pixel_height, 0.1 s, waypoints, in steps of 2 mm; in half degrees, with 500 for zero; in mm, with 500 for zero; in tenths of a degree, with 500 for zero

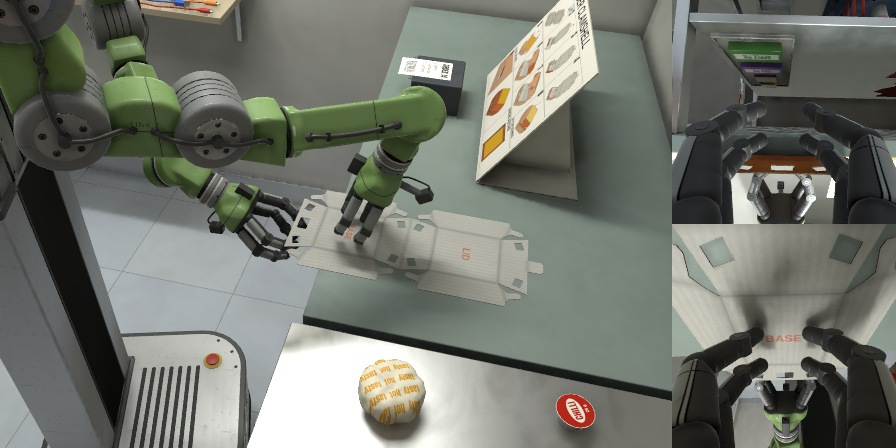R 53 741 804, -33 94 8, -23 0 -97, 36, tips 18 -27 147, 18 26 146, -18 26 146, -18 -26 146. L -56 811 831, 84 50 -21, 24 0 97, 34, tips 18 25 147, 18 -25 147, -18 -25 147, -18 25 147. Base. Camera 1616, 2 68 73, 100 -3 0

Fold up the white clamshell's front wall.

R352223436500500500504t500499500i500503500m500503500r500498500 L290238403500500500501i500500500m500500500r500500500 B500500500
